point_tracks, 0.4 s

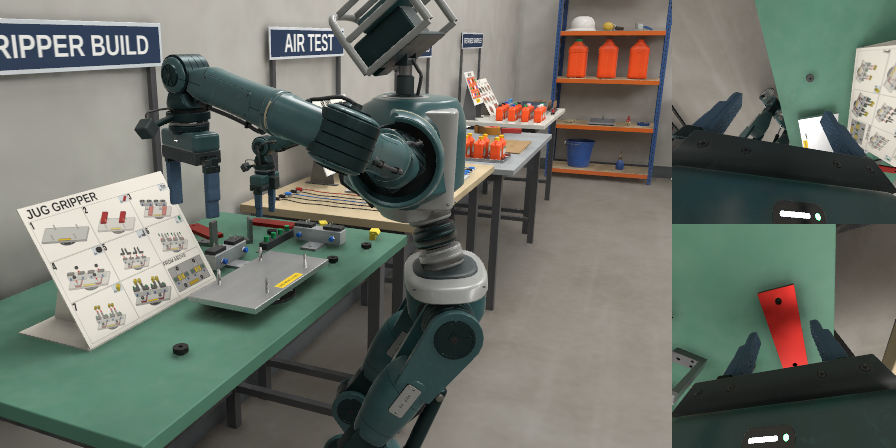R -225 -43 2123, 0 97 25, 40 -23 89, 70. L -235 -34 1095, 0 96 27, -65 -21 73, 110. Base. Camera 578, 0 -96 -27
0: (263.7, 172.6, 2.093)
1: (257.5, 212.6, 2.084)
2: (271.5, 206.7, 2.163)
10: (188.3, 129.7, 1.062)
11: (174.0, 195.4, 1.142)
12: (213.0, 210.0, 1.047)
base: (0.000, 0.000, 0.000)

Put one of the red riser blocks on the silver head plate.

0: (266.3, 181.0, 2.099)
1: (260.1, 220.9, 2.089)
2: (274.0, 214.7, 2.169)
